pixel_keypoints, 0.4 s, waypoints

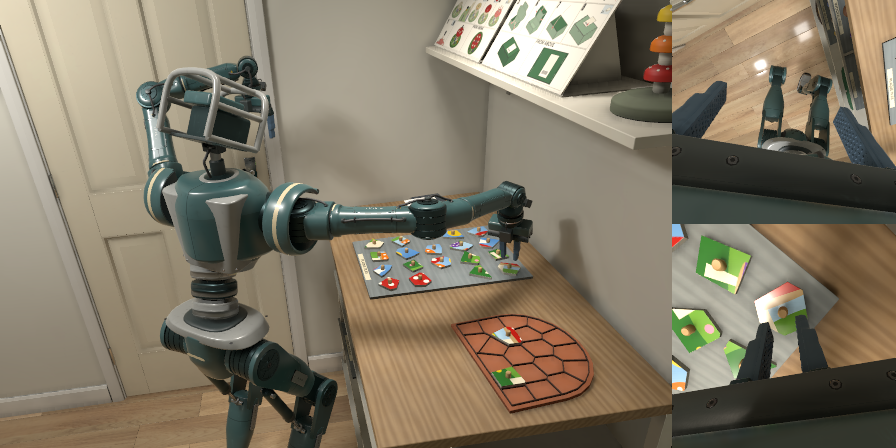R 504 88 1476, 19 80 57, 83 19 -53, 24. L -257 -298 1661, 7 89 44, 86 17 -48, 110. Base. Camera 834, -7 -89 -44

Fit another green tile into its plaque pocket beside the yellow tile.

R672508516664553516679559516 L415308500 B500500500
